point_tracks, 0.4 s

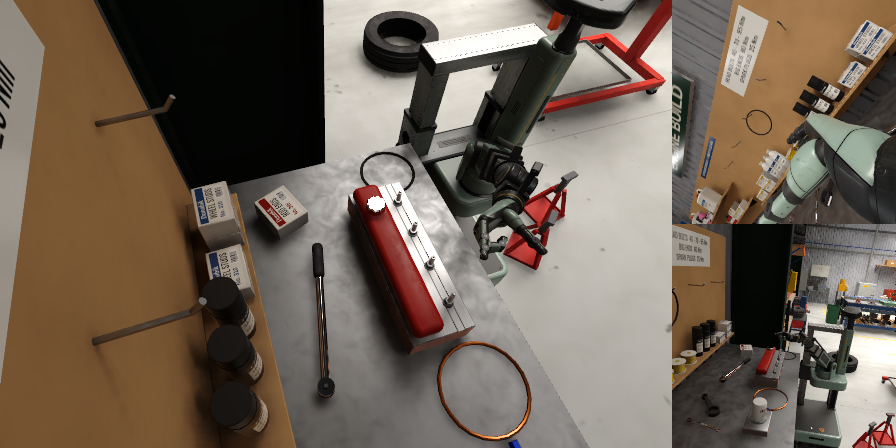R 335 54 729, 13 74 -66, -99 7 -12, 72, tips 15 -12 123, 16 105 124, 6 44 79, -10 40 71. Camera 1011, 2 -54 -84
0: (486.1, 206.3, 0.808)
1: (533.3, 249.3, 0.735)
2: (488.3, 253.2, 0.724)
3: (0.015, -0.012, 0.123)
4: (0.016, 0.105, 0.124)
5: (0.006, 0.044, 0.079)
6: (-0.010, 0.040, 0.071)

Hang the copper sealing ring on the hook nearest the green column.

0: (484.2, 212.6, 0.809)
1: (528.4, 257.2, 0.738)
2: (487.4, 261.2, 0.728)
3: (0.015, -0.005, 0.124)
4: (0.015, 0.098, 0.125)
5: (0.006, 0.044, 0.074)
6: (-0.010, 0.040, 0.066)
